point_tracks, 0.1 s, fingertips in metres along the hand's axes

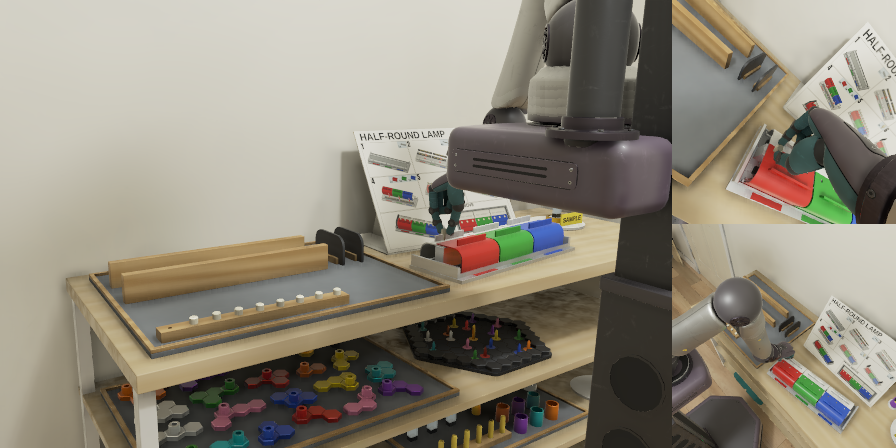R 219 7 1234, -1 98 22, -63 -17 75, 1, tips 15 35 125, 16 59 125, 7 44 68, -10 42 60, -21 40 54. Base. Camera 369, 1 -98 -22
0: (447.2, 166.7, 1.208)
1: (448.6, 227.4, 1.225)
2: (440.4, 225.5, 1.242)
3 thumb: (0.015, 0.035, 0.125)
4 index: (0.016, 0.059, 0.125)
5 middle: (0.007, 0.044, 0.068)
6 ring: (-0.010, 0.042, 0.060)
7 little: (-0.021, 0.040, 0.054)
base: (0.000, 0.000, 0.000)

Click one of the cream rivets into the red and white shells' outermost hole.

0: (451.0, 166.2, 1.213)
1: (452.0, 226.5, 1.232)
2: (444.4, 224.8, 1.247)
3 thumb: (0.016, 0.040, 0.123)
4 index: (0.017, 0.055, 0.124)
